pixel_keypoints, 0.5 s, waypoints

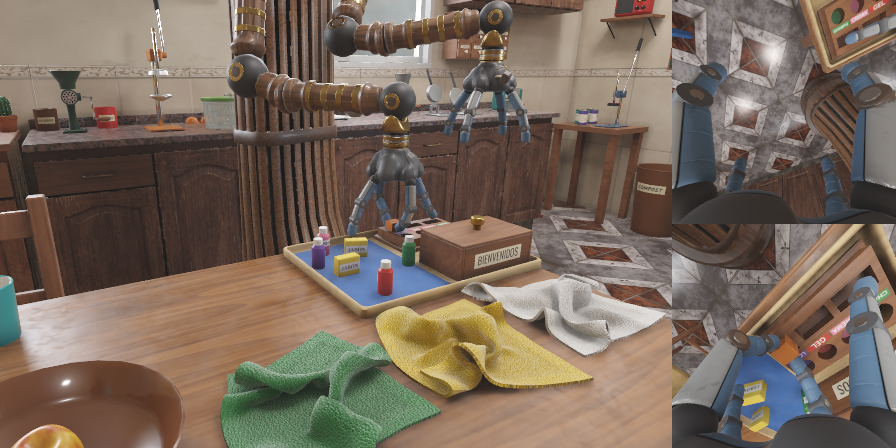R 138 -5 1118, 0 95 30, 50 26 -82, 25, tips 0 -22 178, 124 0 174, 0 23 178, -116 0 176. L 400 -245 1249, 0 95 31, -68 23 -70, 195, tips 0 110 179, 110 0 179, 0 -110 179, -110 0 179. Base. Camera 389, 0 -95 -30

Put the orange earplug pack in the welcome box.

R557422500549491503563500497t500496500i501500500m500504500r499500499 L651294500627369500664358500
